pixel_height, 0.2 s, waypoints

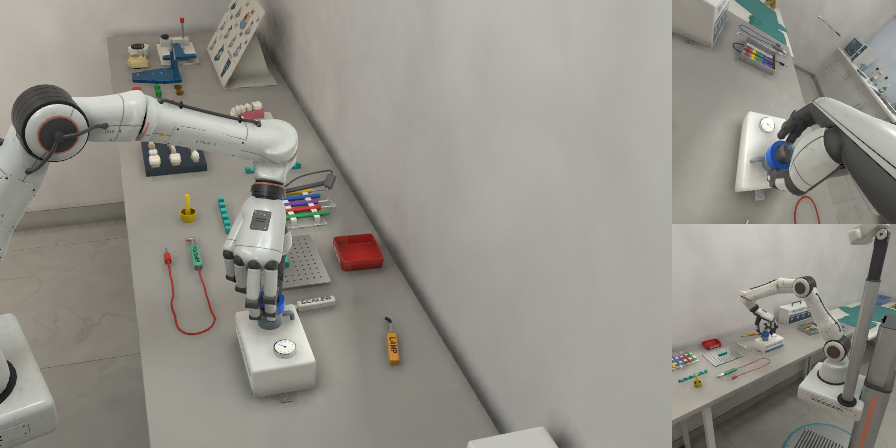R -94 901 1186, 2 100 -1, -19 0 -98, 61, tips 21 25 177, 34 108 178, 9 107 178, -14 57 93, -30 56 85. Base. Camera 1028, 2 52 85, 100 -3 0

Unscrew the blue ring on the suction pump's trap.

R270299124501553502499t500500500i500500500m500500500r500500500l500500500 B500500500
